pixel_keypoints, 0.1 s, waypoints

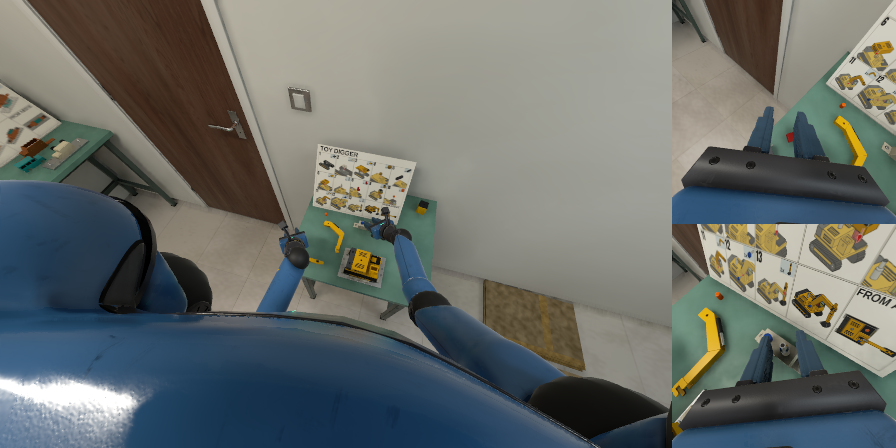R 154 -6 1015, -37 -27 89, 88 -42 24, 34. L -176 37 895, -25 -31 92, 95 -28 16, 30. Base. Camera 933, 0 -49 -87

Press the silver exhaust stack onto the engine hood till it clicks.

R548508504528500503538493503 L458530498461509498449515499 B500500500
